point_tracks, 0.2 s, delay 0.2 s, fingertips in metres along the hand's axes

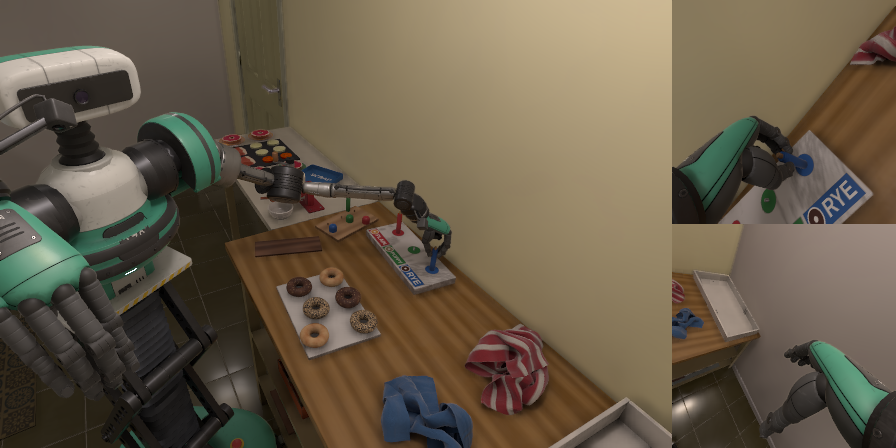R -234 104 391, 0 84 55, 85 29 -44, 96, tips 15 -12 123, 21 106 124, 4 106 125, -13 107 122, -28 104 102. L 286 83 1240, -1 82 57, -99 9 -14, 8, tips 15 -36 124, 24 -60 125, 6 -58 125, -10 -40 61, -21 -40 55. Base. Camera 841, 0 -83 -55
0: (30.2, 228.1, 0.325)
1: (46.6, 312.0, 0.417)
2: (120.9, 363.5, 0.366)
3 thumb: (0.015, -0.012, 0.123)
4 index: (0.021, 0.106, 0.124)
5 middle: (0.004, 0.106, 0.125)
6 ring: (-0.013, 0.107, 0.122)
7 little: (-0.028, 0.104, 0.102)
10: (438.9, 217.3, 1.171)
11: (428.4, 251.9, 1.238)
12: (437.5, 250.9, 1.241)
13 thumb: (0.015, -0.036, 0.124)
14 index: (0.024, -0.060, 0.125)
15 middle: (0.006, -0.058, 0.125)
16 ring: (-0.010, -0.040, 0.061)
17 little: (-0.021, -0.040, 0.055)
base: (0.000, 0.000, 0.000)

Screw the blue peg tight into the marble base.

0: (30.0, 230.2, 0.324)
1: (46.5, 313.8, 0.416)
2: (121.0, 365.8, 0.365)
10: (439.2, 217.2, 1.172)
11: (430.1, 250.2, 1.245)
12: (436.6, 252.5, 1.236)
13 thumb: (0.017, -0.052, 0.118)
14 index: (0.022, -0.053, 0.123)
15 middle: (0.006, -0.051, 0.122)
16 ring: (-0.009, -0.041, 0.057)
17 little: (-0.021, -0.040, 0.052)
base: (0.000, 0.000, -0.001)
